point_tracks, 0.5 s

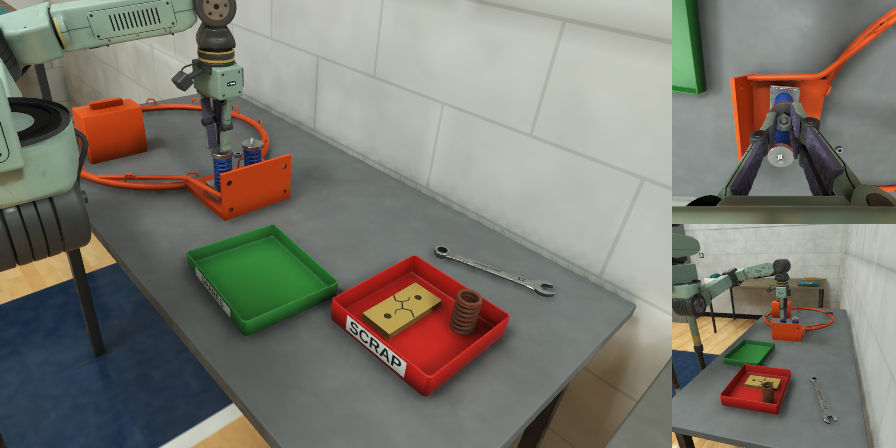R -221 -161 975, -7 84 53, -71 -42 57, 16. Base. Camera 536, 7 -84 -54
0: (216.5, 76.9, 0.911)
1: (225.5, 142.2, 0.964)
2: (214.4, 136.1, 0.985)
base: (0.000, 0.000, 0.000)

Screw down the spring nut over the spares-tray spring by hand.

0: (216.7, 76.8, 0.911)
1: (227.7, 143.2, 0.961)
2: (212.1, 134.5, 0.990)
